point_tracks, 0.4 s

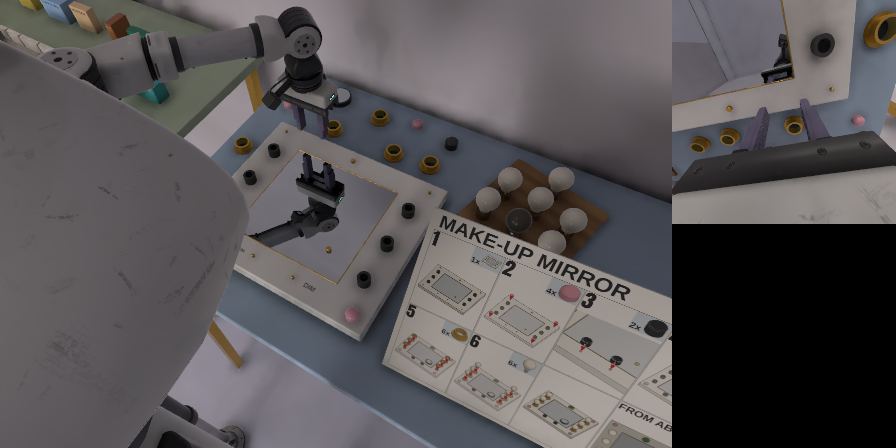R -49 -201 977, 6 54 84, -86 -41 32, 44. Base. Camera 787, -6 -55 -83
0: (304.8, 81.0, 0.876)
1: (324.4, 132.0, 0.966)
2: (298.6, 121.6, 0.987)
base: (0.000, 0.000, 0.000)

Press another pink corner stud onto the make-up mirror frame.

0: (294.4, 64.4, 0.910)
1: (315.7, 112.7, 1.005)
2: (287.7, 108.1, 1.017)
